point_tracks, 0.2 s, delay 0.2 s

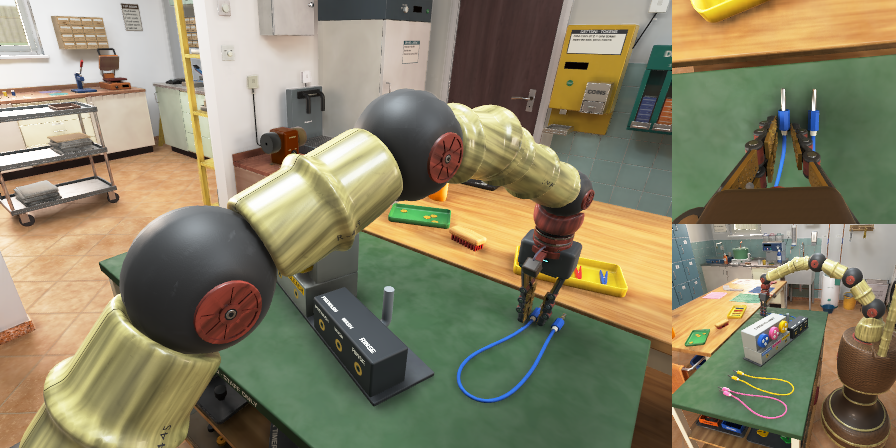R 407 182 803, 8 85 52, 73 30 -61, 20. Base. Camera 531, 1 -90 -43
0: (544.6, 265.2, 0.741)
1: (523.1, 307.4, 0.815)
2: (543.5, 316.1, 0.790)
base: (0.000, 0.000, 0.000)

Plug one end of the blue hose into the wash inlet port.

0: (544.7, 265.9, 0.743)
1: (528.1, 309.8, 0.811)
2: (538.3, 314.1, 0.799)
